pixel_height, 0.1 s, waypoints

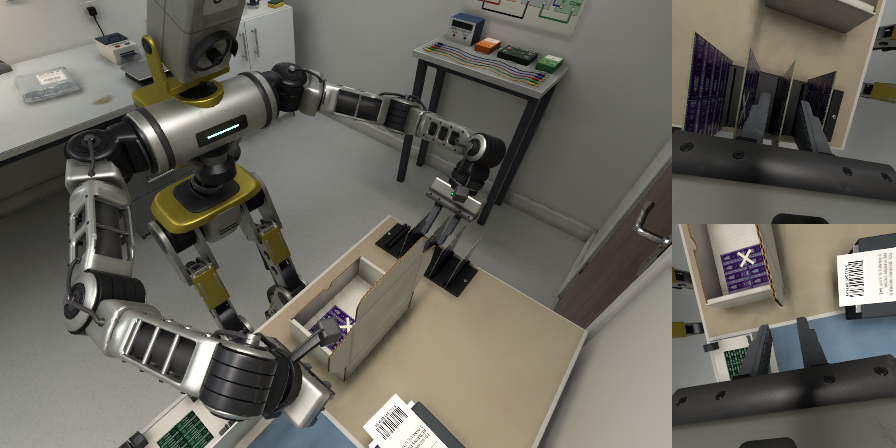R -20 552 218, 31 88 35, 75 0 -67, 30. L 238 611 570, -33 91 -25, -75 -9 66, 32. Base. Camera 707, 2 72 70, 100 -3 0

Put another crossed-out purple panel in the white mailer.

R312378156500500499500 L434233097500499500468 B500500500
